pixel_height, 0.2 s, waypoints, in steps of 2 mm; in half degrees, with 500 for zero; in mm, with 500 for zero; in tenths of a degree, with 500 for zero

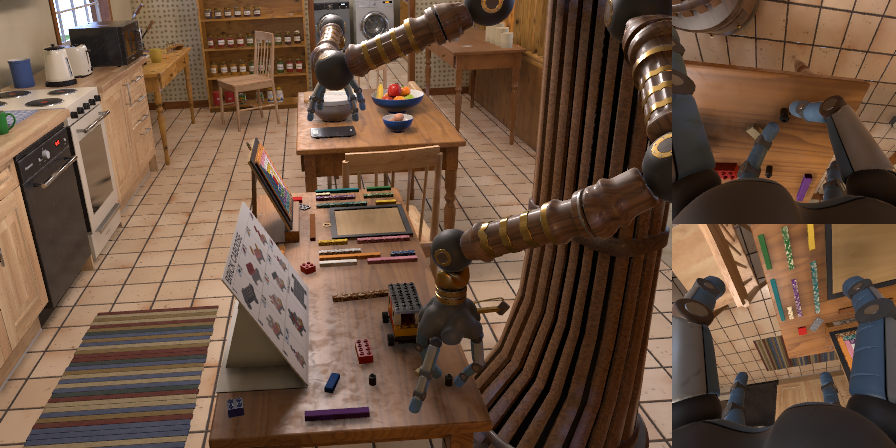R -18 523 2236, 0 100 0, -83 0 -56, 195, tips 0 -110 179, 109 0 179, 0 109 179, -109 0 179. L 196 813 1096, -1 100 0, 81 0 -59, 29, tips 0 24 179, 146 0 158, 0 -24 178, -137 0 165. Base. Camera 1598, -2 39 92, 100 4 0

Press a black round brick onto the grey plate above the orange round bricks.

R336110537t500500500i500500500m500500500r500500500 L447373392500500500491t500495500i500500499m500504501r491500492 B500500500
